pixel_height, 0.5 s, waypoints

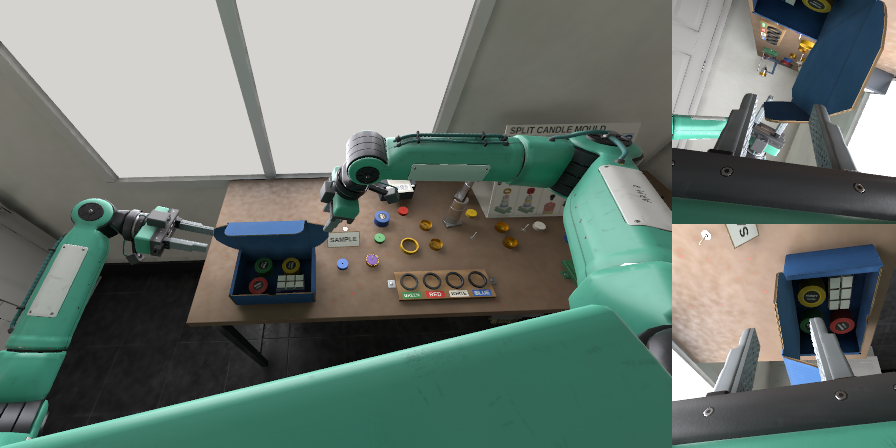R -17 486 395, -34 93 11, 4 13 -99, 45. L -308 509 351, 93 37 1, -9 20 98, 46. Base. Head -12 52. Camera 708, 0 79 61, 100 0 0

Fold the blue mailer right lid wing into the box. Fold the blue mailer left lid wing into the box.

R328217223500500500500 L194221209525509551500 B500500500 E500500
